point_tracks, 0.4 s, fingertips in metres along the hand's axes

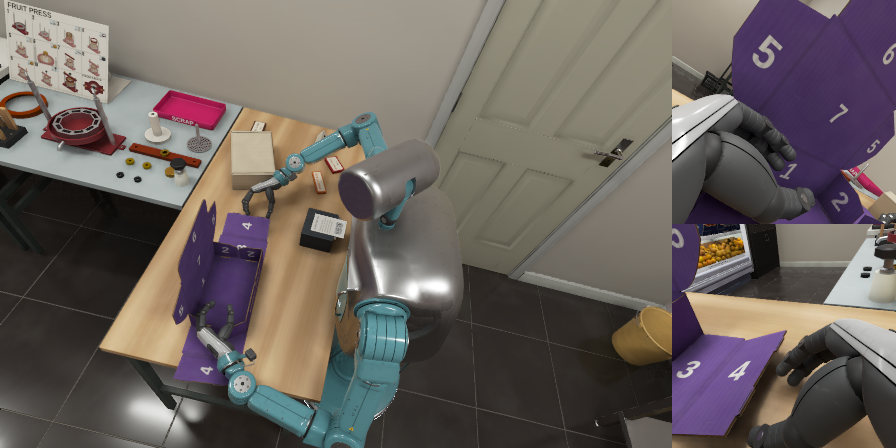R -277 -38 1322, -16 98 7, -98 -16 -8, 55, tips 15 12 124, 21 82 125, 4 82 125. L -320 230 1027, 5 -73 68, 95 24 19, 31, tips 16 -24 124, 21 -69 125, 4 -70 125. Base. Camera 1070, 16 -61 -77
0: (262.0, 178.7, 1.313)
1: (267.5, 213.9, 1.325)
2: (246.3, 210.5, 1.318)
3 thumb: (0.015, 0.012, 0.124)
4 index: (0.021, 0.082, 0.125)
5 middle: (0.004, 0.082, 0.125)
10: (207.0, 348.1, 0.946)
11: (228.6, 308.1, 1.032)
12: (209.9, 304.5, 1.022)
13 thumb: (0.016, -0.024, 0.124)
14 index: (0.021, -0.069, 0.125)
15 middle: (0.004, -0.070, 0.125)
base: (0.000, 0.000, 0.000)

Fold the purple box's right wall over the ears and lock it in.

0: (261.8, 180.1, 1.315)
1: (267.3, 215.2, 1.328)
2: (246.1, 211.8, 1.322)
3 thumb: (0.015, 0.011, 0.124)
4 index: (0.021, 0.081, 0.126)
10: (207.6, 349.9, 0.958)
11: (229.2, 309.7, 1.041)
12: (210.1, 306.2, 1.032)
13 thumb: (0.013, -0.022, 0.124)
15 middle: (0.002, -0.070, 0.125)
